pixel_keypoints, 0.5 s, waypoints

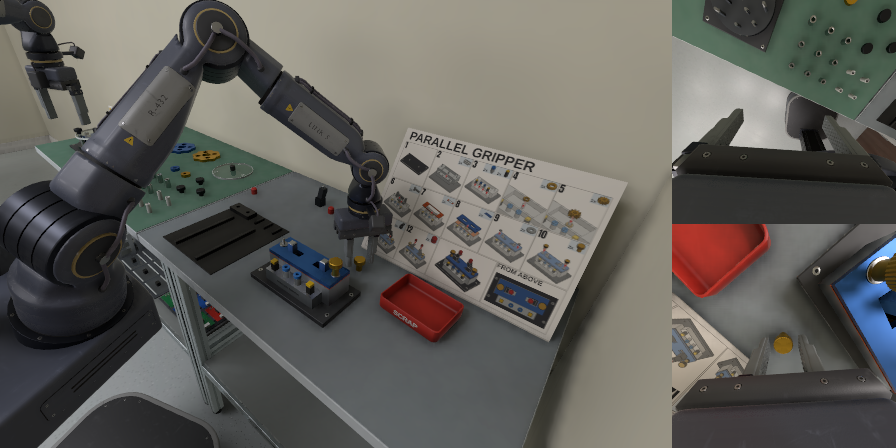R 51 76 752, -4 85 53, -96 11 -24, 38. L -698 -279 893, -4 85 53, 94 21 -28, 110. Base. Camera 494, 4 -85 -53

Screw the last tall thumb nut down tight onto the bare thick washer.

R524466485524538481516541491 L214264500 B500500500
